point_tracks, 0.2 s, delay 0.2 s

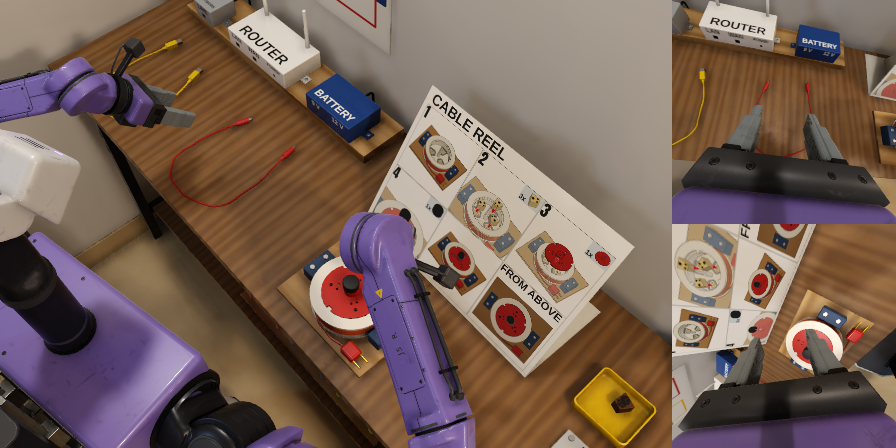R 100 61 1029, 23 17 96, -22 97 -12, 60. L -294 -213 1233, 57 2 82, 63 63 -46, 59. Camera 1089, -4 -55 -83
0: (387.3, 252.8, 0.914)
1: (405.1, 237.1, 1.034)
2: (394.3, 287.9, 1.025)
10: (122.0, 96.2, 1.135)
11: (187.3, 119.9, 1.215)
12: (165.3, 96.4, 1.251)

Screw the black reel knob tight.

done
